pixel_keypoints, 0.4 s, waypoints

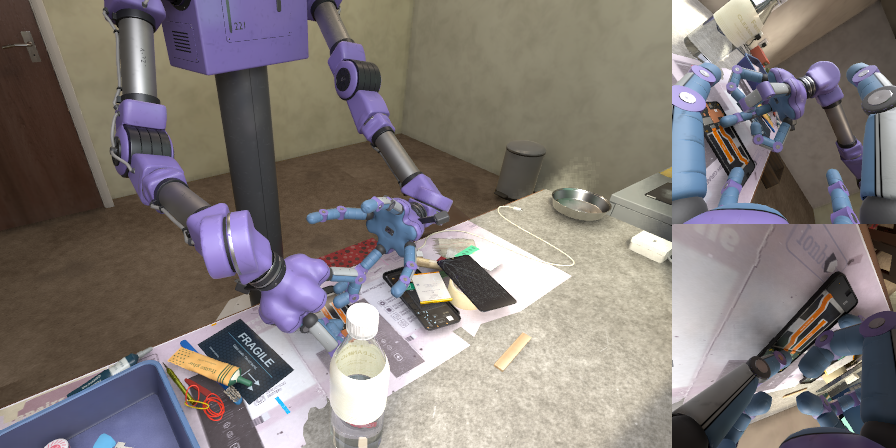R 1 181 699, 55 57 61, 76 -65 -7, 14, tips 0 1 178, 34 0 132, 0 34 132, -35 0 132. L 33 51 721, -69 35 -63, 21 -74 -64, 195, tips 0 110 179, 110 0 179, -1 -106 180, -110 0 179. Camera 547, 0 -85 -53

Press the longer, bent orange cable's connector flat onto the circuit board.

R459609508490664507507644507t500499501i500500501m500500500r500500500 L553506503531475503504594502t500500500m504484493
